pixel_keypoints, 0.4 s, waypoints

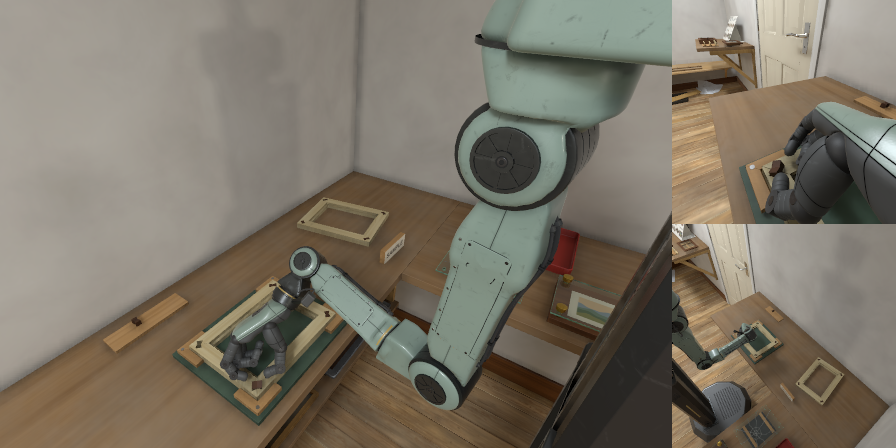R -167 324 749, 5 100 -1, -99 5 -16, 16, tips 22 31 129, 23 81 131, 8 52 90, -13 48 79. Base. Camera 720, 1 -84 -54

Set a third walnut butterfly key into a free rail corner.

R418656499431740496410744495t500500500i500501500m500500500r500500500 B500500500
